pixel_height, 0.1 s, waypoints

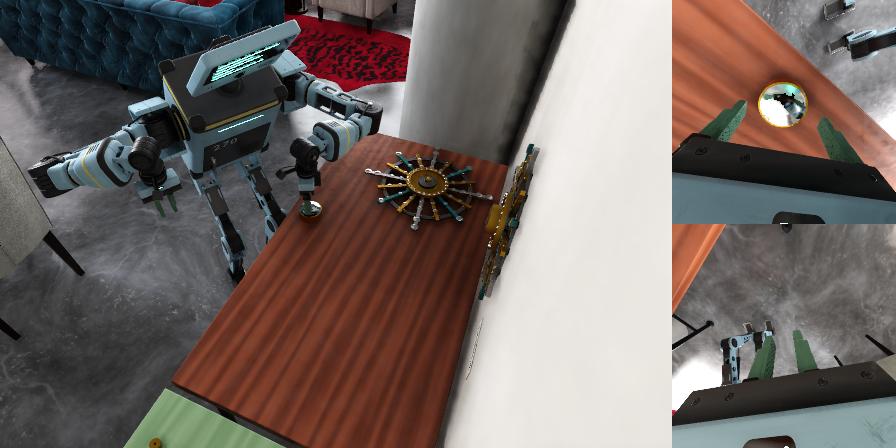R -498 922 890, 0 100 -1, -82 0 -58, 26. L -95 1046 1056, 1 100 -1, -1 1 100, 100. Base. Camera 1120, 0 74 67, 100 0 0

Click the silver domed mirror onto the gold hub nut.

R167209198501500500500 L310207033
